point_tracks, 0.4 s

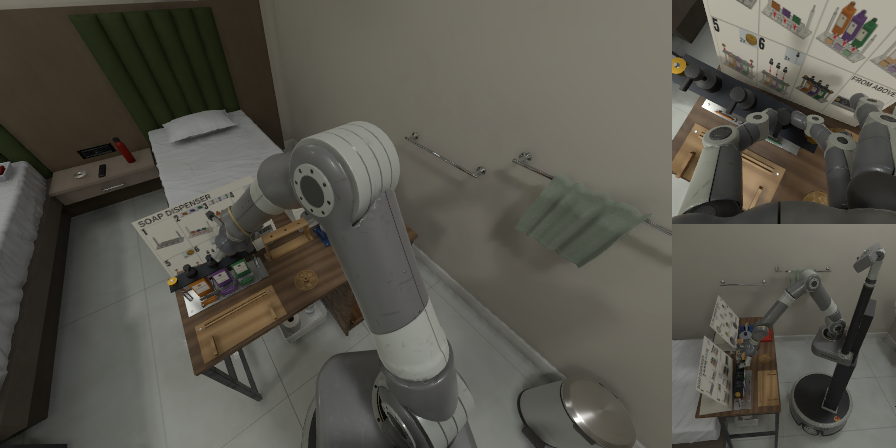R -364 81 808, -48 33 81, 52 -64 57, 14, tips 0 -20 175, 30 94 176, 0 18 177, -30 94 176. Base. Camera 823, 0 -68 -74
0: (233.9, 236.4, 0.710)
1: (225.5, 249.8, 0.798)
2: (233.3, 243.0, 0.818)
3: (0.000, -0.020, 0.175)
4: (0.030, 0.094, 0.176)
5: (0.000, 0.018, 0.177)
6: (-0.030, 0.094, 0.176)
base: (0.000, 0.000, 0.000)

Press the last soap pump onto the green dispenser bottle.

0: (234.1, 236.6, 0.711)
1: (224.9, 250.8, 0.796)
2: (234.4, 242.4, 0.820)
3: (0.000, -0.025, 0.176)
5: (0.000, 0.022, 0.178)
6: (-0.030, 0.095, 0.176)
